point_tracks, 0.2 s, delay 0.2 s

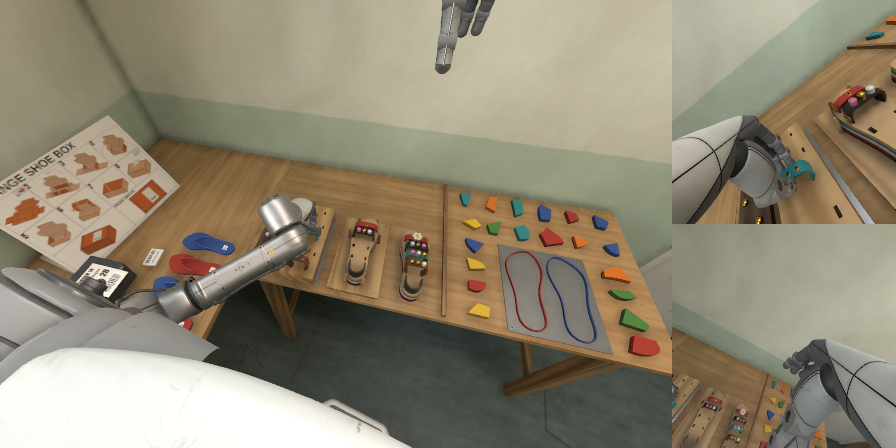R 139 -228 356, 0 62 78, 41 -72 57, 104, tips 9 -10 133, 25 112 135, 7 113 135, -11 113 131. L -83 14 862, 1 58 82, -24 79 -56, 13, tips 16 -34 134, 26 -63 135, 7 -63 135, -11 -44 66. Base. Head 24 52. Camera 762, 0 -62 -79
0: (486.9, -107.9, 0.262)
1: (436.5, 59.1, 0.321)
2: (455.5, 23.3, 0.391)
3: (0.009, -0.010, 0.133)
4: (0.025, 0.112, 0.135)
5: (0.007, 0.113, 0.135)
6: (-0.011, 0.113, 0.131)
10: (303.3, 202.4, 0.764)
11: (305.7, 232.3, 0.853)
12: (308.9, 223.4, 0.872)
13: (0.016, -0.034, 0.134)
14: (0.026, -0.063, 0.135)
15: (0.007, -0.063, 0.135)
16: (-0.011, -0.044, 0.066)
base: (0.000, 0.000, 0.000)
head: (0.422, 0.902)

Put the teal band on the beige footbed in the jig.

0: (487.1, -107.9, 0.262)
1: (436.6, 59.0, 0.321)
2: (455.6, 23.4, 0.391)
10: (302.4, 191.9, 0.732)
11: (305.7, 222.3, 0.824)
12: (307.8, 216.7, 0.836)
13: (0.017, -0.048, 0.130)
14: (0.025, -0.055, 0.133)
15: (0.007, -0.056, 0.132)
16: (-0.011, -0.045, 0.061)
